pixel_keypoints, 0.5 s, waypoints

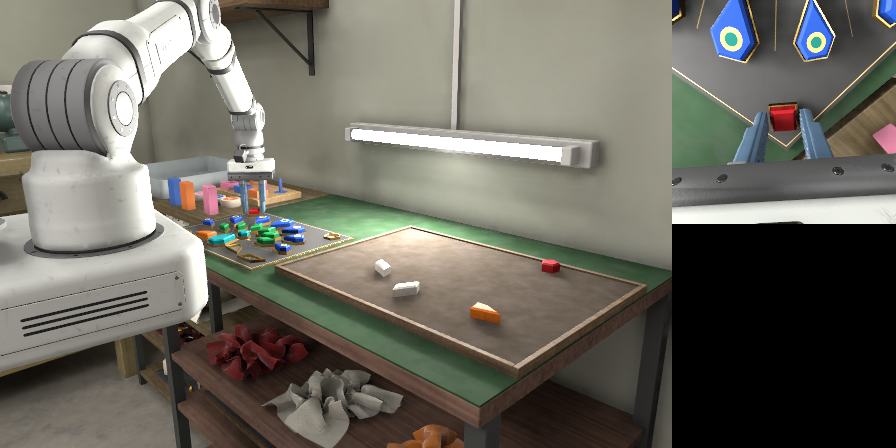R -207 -42 1394, 3 96 27, -100 2 4, 32. Base. Camera 355, -3 -96 -27

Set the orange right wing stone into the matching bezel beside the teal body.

R426383448 B500500500
